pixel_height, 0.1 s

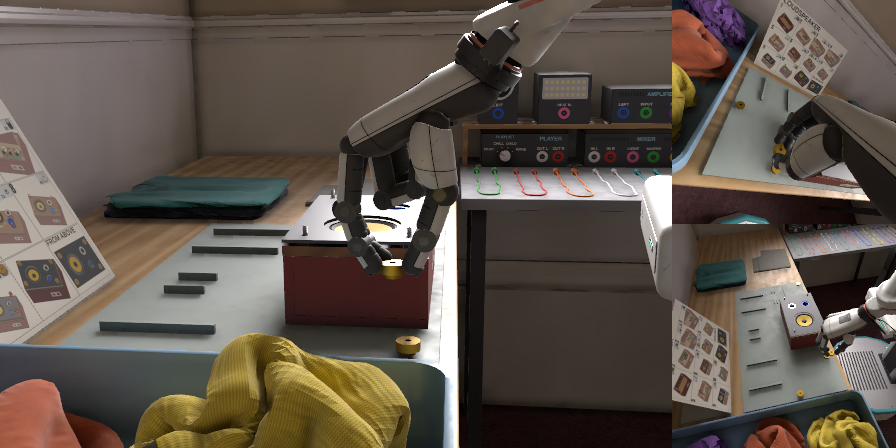R 56 214 778, -1 100 -1, -91 0 42, 16, tips 22 49 176, 34 87 178, 9 86 178, -14 58 83, -30 58 75. Base. Camera 347, 0 23 97, 100 2 0

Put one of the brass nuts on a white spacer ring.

R400227149501519498485t500513496i499494498m500492497r500501498l500501499 B500500500
